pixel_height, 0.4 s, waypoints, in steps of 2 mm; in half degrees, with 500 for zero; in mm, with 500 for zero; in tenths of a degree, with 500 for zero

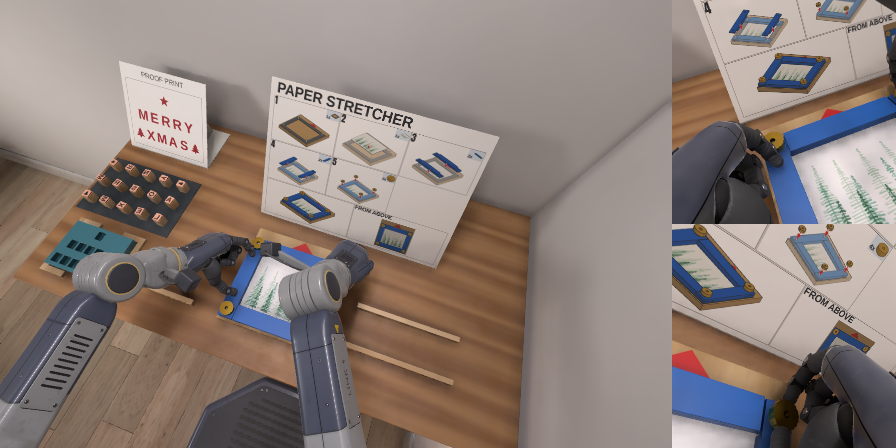R 33 637 224, 0 100 0, 56 0 83, 10, tips 16 30 107, 19 65 109, 7 45 70, -10 41 62, -22 41 56. L -166 623 219, 40 90 -14, -31 -1 -95, 47, tips 16 -4 124, 15 -90 124, 7 -43 74, -10 -40 66, -21 -39 59. Base. Camera 1470, 3 88 47, 100 -4 0

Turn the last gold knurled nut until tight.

R339271416500500500506t498496500i502504500m500500500r500500499l500500500 L242274418499501501501t495501500i500500500m500500500r500500500l500501500 B500500500
